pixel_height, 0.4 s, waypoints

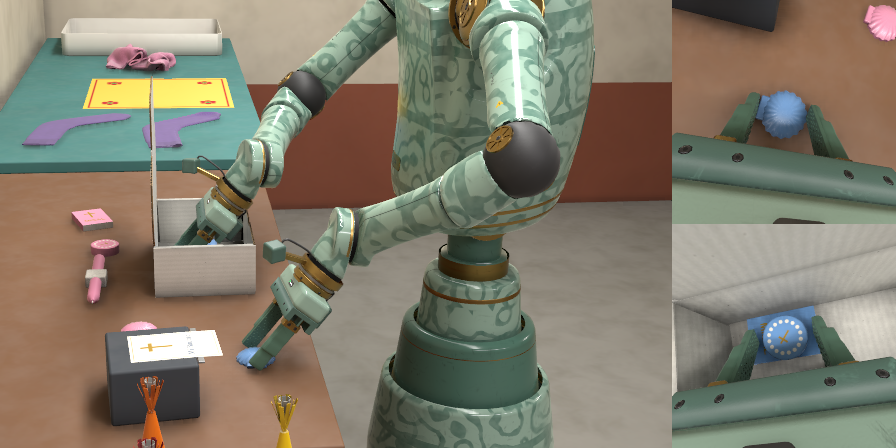R -245 630 1624, -64 77 -10, -15 0 99, 62. L -95 650 1323, -62 77 -15, -23 1 97, 55. Base. Camera 667, 1 33 94, 100 -3 0

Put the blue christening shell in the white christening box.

R178244058 L255335037500500500490 B500500500
